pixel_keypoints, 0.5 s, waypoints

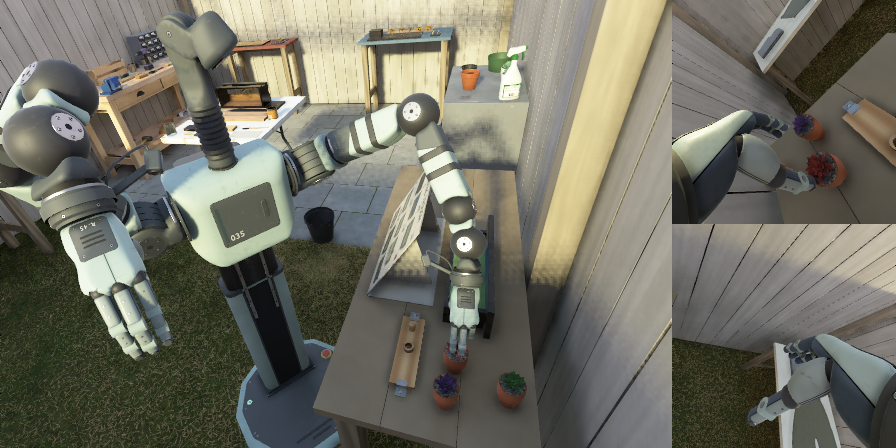R -206 96 412, 12 79 60, 53 46 -71, 81, tips 13 -10 103, 18 89 104, 3 90 105, -11 90 102. L 259 237 795, 11 79 61, 21 -61 76, 70, tips 13 2 104, 20 -81 106, 5 -80 105, -8 -34 55. Base. Camera 1693, -12 -79 -60

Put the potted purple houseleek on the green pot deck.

R261503498308590499324673499t500500500 L614666442605688454614753439t500501500i500499500m500499500r500500500 B500500500
